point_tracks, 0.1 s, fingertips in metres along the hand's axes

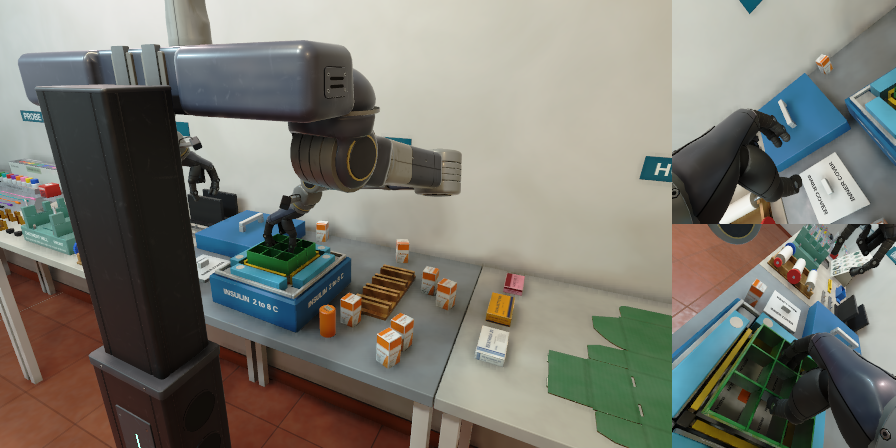R -149 65 1072, 0 93 37, -87 -18 46, 42, tips 15 18 124, 24 76 125, 7 76 125, -10 42 56, -22 42 51. L -391 -90 1162, 1 93 36, -47 32 -82, 48, tips 15 -15 124, 23 -78 125, 6 -78 125, -10 -40 66, -21 -39 60. Base. Camera 589, 0 -93 -36
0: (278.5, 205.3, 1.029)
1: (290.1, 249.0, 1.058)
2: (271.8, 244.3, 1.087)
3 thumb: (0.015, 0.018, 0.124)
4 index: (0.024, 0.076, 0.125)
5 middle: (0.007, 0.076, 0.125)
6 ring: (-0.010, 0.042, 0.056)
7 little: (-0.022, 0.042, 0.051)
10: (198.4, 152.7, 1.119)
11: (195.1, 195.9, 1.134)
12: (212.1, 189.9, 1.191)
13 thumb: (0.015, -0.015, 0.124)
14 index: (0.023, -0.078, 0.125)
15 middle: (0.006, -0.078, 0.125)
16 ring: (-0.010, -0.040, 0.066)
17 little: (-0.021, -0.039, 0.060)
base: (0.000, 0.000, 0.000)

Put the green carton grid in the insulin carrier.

0: (279.6, 212.0, 1.036)
1: (288.7, 254.7, 1.069)
2: (274.9, 251.0, 1.091)
3 thumb: (0.016, 0.031, 0.122)
4 index: (0.023, 0.068, 0.124)
5 middle: (0.006, 0.069, 0.123)
6 ring: (-0.011, 0.043, 0.056)
10: (198.4, 152.7, 1.119)
11: (195.1, 195.9, 1.134)
12: (212.2, 189.9, 1.191)
13 thumb: (0.015, -0.014, 0.124)
14 index: (0.023, -0.079, 0.125)
15 middle: (0.007, -0.078, 0.125)
16 ring: (-0.010, -0.040, 0.067)
17 little: (-0.021, -0.039, 0.059)
